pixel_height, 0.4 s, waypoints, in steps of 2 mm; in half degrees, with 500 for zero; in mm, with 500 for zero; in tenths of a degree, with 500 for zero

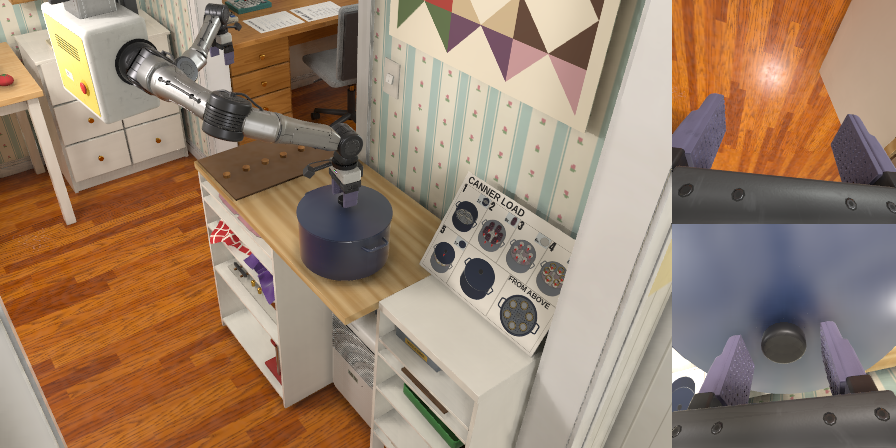R 22 1038 1455, 0 100 0, -42 0 91, 60. L -453 1059 2428, 0 100 0, 66 0 -76, 94. Base. Camera 2083, 0 62 79, 100 0 0

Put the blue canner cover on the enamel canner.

R344171561500500500534 L221056512 B500500500
